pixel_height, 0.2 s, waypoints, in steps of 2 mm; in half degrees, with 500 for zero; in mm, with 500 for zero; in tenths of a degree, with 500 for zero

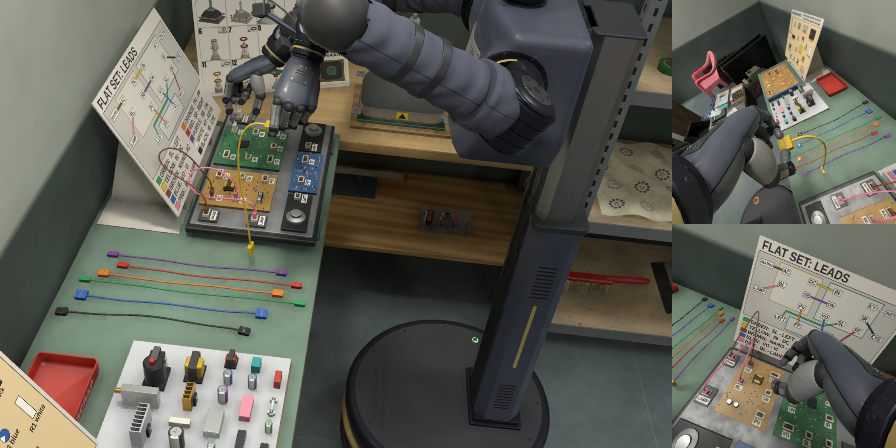R -136 931 1419, -4 93 -36, -100 0 9, 13, tips 15 27 124, 16 66 125, 7 44 74, -10 40 66, -21 39 59. L -57 795 1174, -26 96 2, 9 0 100, 8, tips 18 -32 106, 17 -65 107, 6 -45 62, -10 -42 56, -22 -42 51. Base. Camera 1899, 5 65 76, 100 -7 0

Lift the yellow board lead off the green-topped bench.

R239130484500500500499t500501500i500500500m500500500r500500500l500500501 L268104578501500507492t501496498i501505498m500500500r500500500l500500500 B500500500
